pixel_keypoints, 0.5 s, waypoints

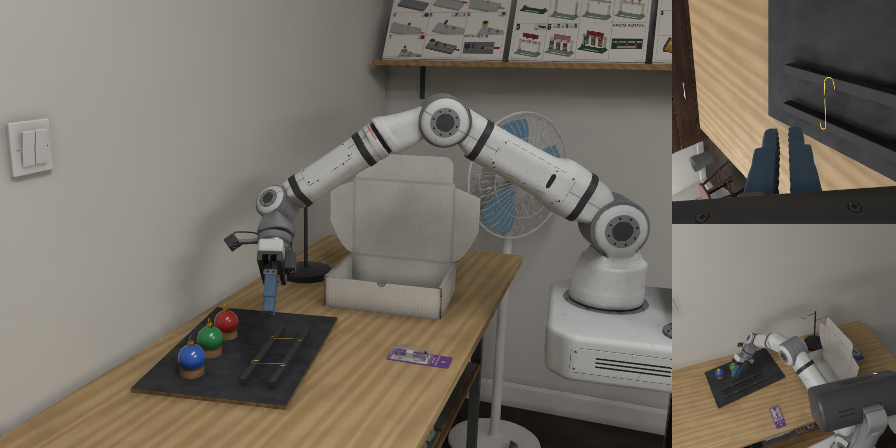R -126 158 1361, -3 87 -50, 3 50 87, 7. Base. Camera 612, 1 -97 -25

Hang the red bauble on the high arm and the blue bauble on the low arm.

R439606505434688503435696506
